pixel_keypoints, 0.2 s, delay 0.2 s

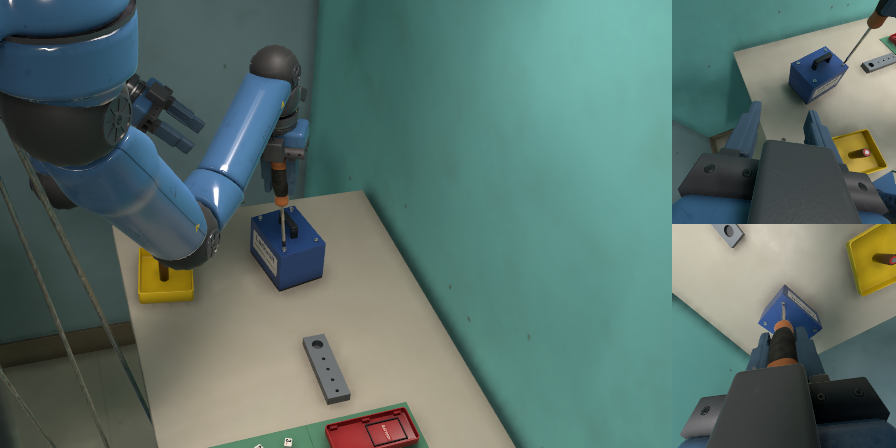R -95 -70 1392, -1 76 65, -99 -11 12, 30. L -277 -170 1548, 77 55 32, -20 68 -71, 55. Base. Camera 1076, 9 -77 -63

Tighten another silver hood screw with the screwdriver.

R441348499449433504439439493 L303311500 B500500500
